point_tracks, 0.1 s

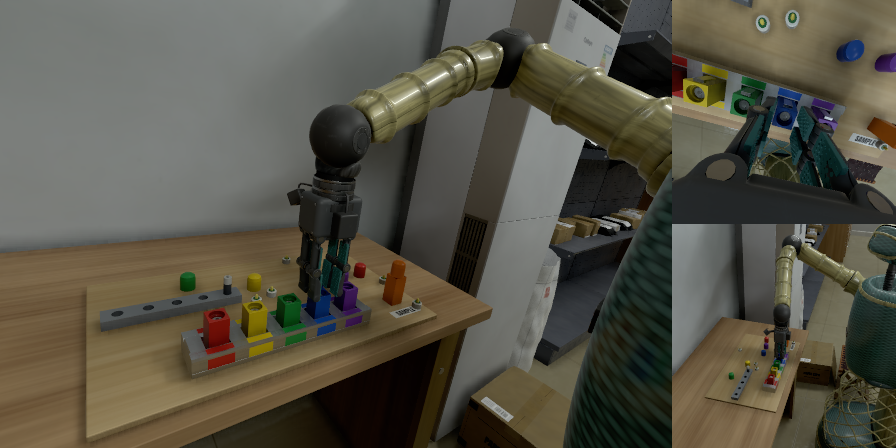R -24 94 549, -13 94 31, 82 -7 57, 30. Camera 355, 13 -94 -30
0: (329.4, 210.3, 0.512)
1: (307.0, 283.7, 0.535)
2: (332.7, 278.4, 0.563)

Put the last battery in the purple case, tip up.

0: (329.4, 210.4, 0.512)
1: (307.0, 283.7, 0.535)
2: (332.7, 278.4, 0.563)
